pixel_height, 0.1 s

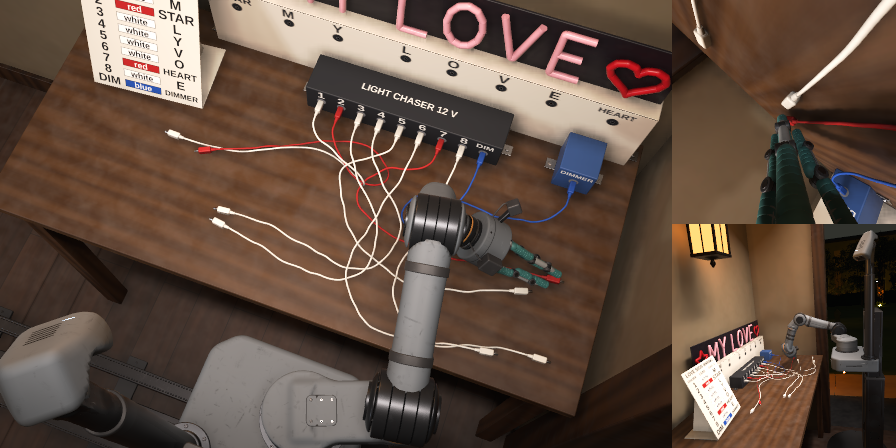R 410 1490 471, 83 50 -24, -48 87 15, 26. Base. Camera 1522, -1 93 36, 100 1 0

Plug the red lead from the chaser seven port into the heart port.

R548275024500500500500 B500500500
